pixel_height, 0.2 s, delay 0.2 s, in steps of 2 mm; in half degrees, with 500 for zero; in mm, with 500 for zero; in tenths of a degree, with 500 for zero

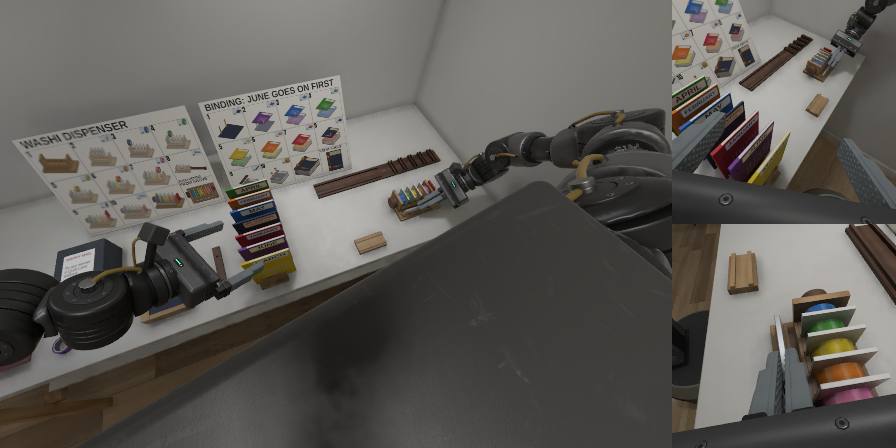R 273 689 461, -77 61 -21, -35 -12 93, 5. L -187 447 204, 55 53 65, 74 6 -67, 110. Base. Camera 1536, 0 87 49, 100 0 0

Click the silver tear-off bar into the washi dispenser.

R422204422491500496495 L235246544 B500500500
